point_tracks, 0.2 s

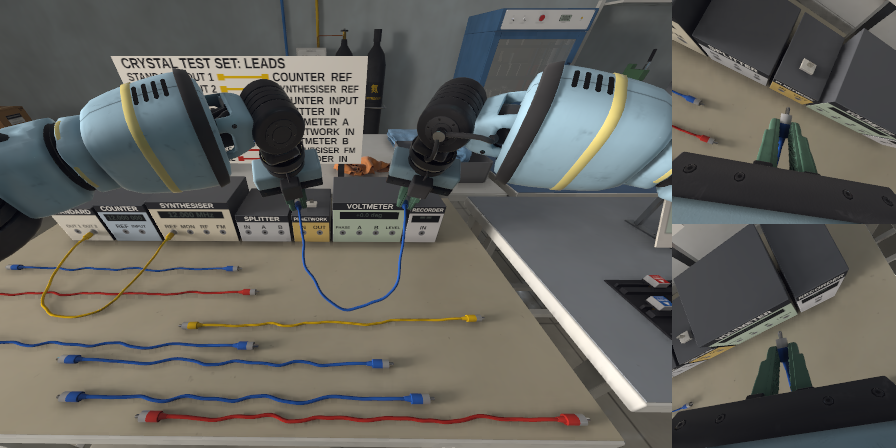R 148 -47 498, -2 46 89, 97 24 -10, 13. L -81 -44 498, 2 46 89, 97 -22 9, 13. Base. Head 0 37. Camera 445, 0 -80 -60
0: (426.0, 161.2, 0.391)
1: (397.7, 198.8, 0.499)
2: (413.2, 202.4, 0.496)
10: (284.7, 162.8, 0.391)
11: (304.3, 200.4, 0.499)
12: (289.0, 203.7, 0.496)
base: (0.000, 0.000, 0.000)
head: (-0.002, 0.640)

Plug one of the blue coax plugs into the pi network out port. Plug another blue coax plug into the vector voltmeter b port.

0: (414.5, 180.7, 0.429)
1: (387.6, 212.2, 0.534)
2: (396.1, 214.0, 0.535)
10: (293.0, 181.1, 0.428)
11: (312.7, 212.8, 0.533)
12: (304.1, 214.6, 0.534)
head: (0.000, 0.642)
